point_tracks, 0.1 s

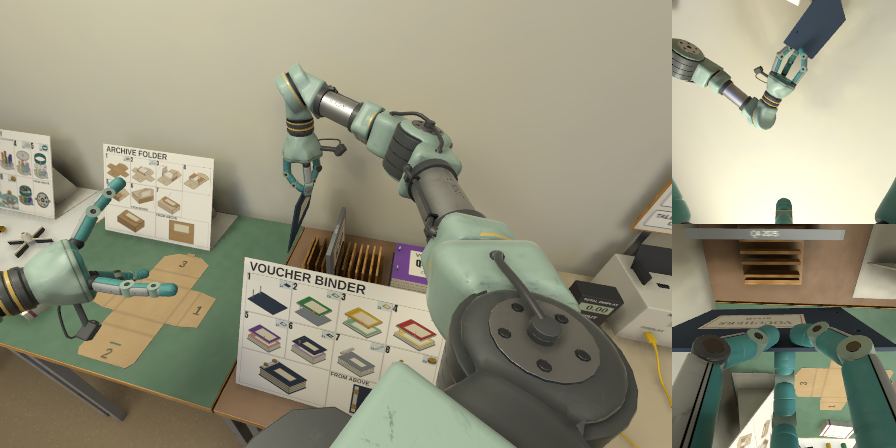R -78 -90 758, 0 76 65, -67 48 -57, 7, tips 0 -13 147, 13 7 147, -6 4 142. L -302 37 497, 71 -31 64, -46 48 74, 142, tips 0 108 127, 96 -55 128, -94 -54 130. Base. Head -49 40. Camera 724, 0 -76 -65
0: (300.7, 142.8, 0.680)
1: (308.0, 185.1, 0.765)
2: (300.0, 189.6, 0.750)
3: (0.000, -0.013, 0.147)
4: (0.013, 0.007, 0.147)
5: (-0.006, 0.004, 0.142)
10: (58.1, 275.8, 0.421)
11: (151.6, 264.0, 0.558)
12: (152.7, 221.5, 0.437)
13: (0.000, 0.108, 0.127)
14: (0.096, -0.055, 0.128)
15: (-0.094, -0.054, 0.130)
base: (0.000, 0.000, 0.000)
head: (-0.853, 0.704)

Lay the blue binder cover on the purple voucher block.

0: (291.6, 120.6, 0.628)
1: (299.1, 169.2, 0.712)
2: (293.2, 172.7, 0.700)
3: (0.000, -0.008, 0.144)
4: (0.003, 0.011, 0.144)
5: (0.007, -0.005, 0.133)
10: (57.8, 275.9, 0.420)
11: (151.4, 264.0, 0.557)
12: (152.5, 221.4, 0.437)
13: (0.000, 0.109, 0.126)
15: (-0.095, -0.055, 0.128)
